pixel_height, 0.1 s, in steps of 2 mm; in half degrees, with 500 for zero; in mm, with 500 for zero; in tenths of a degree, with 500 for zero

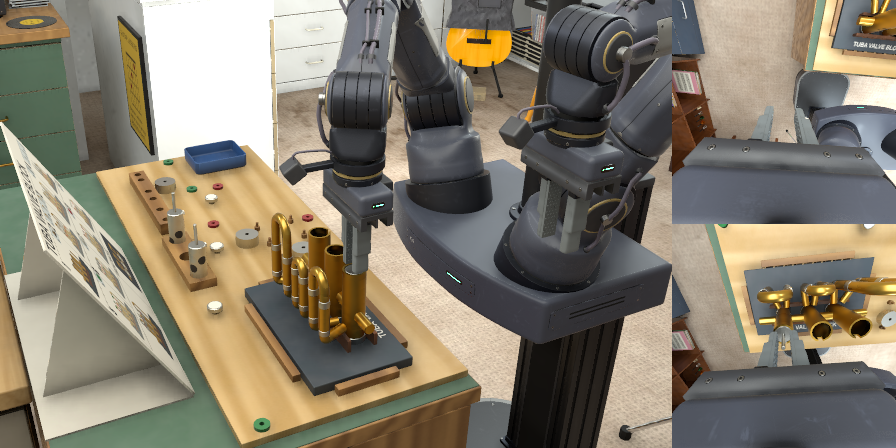R 30 565 932, 0 100 0, -44 0 90, 16. L 260 459 815, 0 100 0, -44 0 90, 30. Base. Camera 1583, 0 48 88, 100 -1 0

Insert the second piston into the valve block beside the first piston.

R354251514500500500500 L558233562500500500500
